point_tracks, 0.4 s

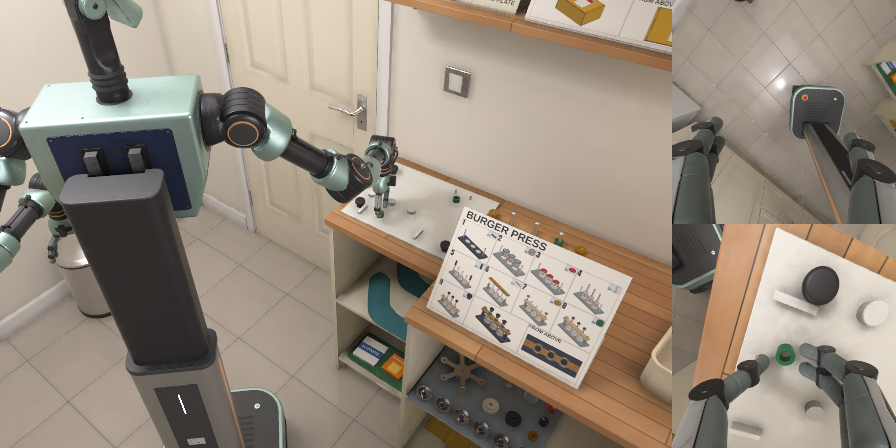R 142 -50 1805, 3 75 66, 23 -65 72, 31, tips 0 -24 146, 12 24 147, -12 24 147. L -712 83 1561, 3 75 66, 100 -8 5, 126, tips 0 75 145, 12 -74 147, -12 -74 147. Base. Camera 1203, -3 -75 -66
0: (380.2, 177.6, 1.726)
1: (377.8, 212.5, 1.787)
2: (380.6, 202.5, 1.824)
3: (0.000, -0.024, 0.146)
4: (0.012, 0.024, 0.147)
5: (-0.012, 0.024, 0.147)
10: (64.4, 220.4, 1.481)
11: (106.1, 250.4, 1.565)
12: (52.6, 255.0, 1.557)
13: (0.000, 0.075, 0.145)
14: (0.012, -0.074, 0.147)
15: (-0.012, -0.074, 0.147)
base: (0.000, 0.000, 0.000)

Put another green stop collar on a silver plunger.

0: (380.0, 181.4, 1.736)
1: (378.2, 214.4, 1.803)
2: (380.1, 207.5, 1.828)
3: (0.000, -0.015, 0.146)
4: (0.012, 0.016, 0.147)
5: (-0.012, 0.016, 0.147)
10: (64.5, 220.4, 1.481)
11: (106.2, 250.4, 1.565)
12: (52.7, 255.0, 1.557)
